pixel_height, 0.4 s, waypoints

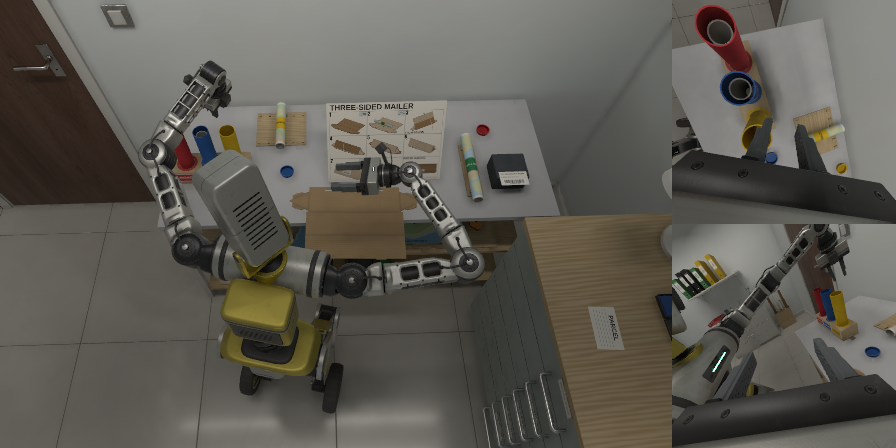R 1 1135 796, -97 21 11, 15 24 96, 80. L -396 1207 1123, -16 96 24, 46 -14 88, 32. Base. Camera 1508, 0 87 49, 100 0 0

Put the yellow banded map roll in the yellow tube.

R337176373500500500500 L237108281506540510507 B500500500
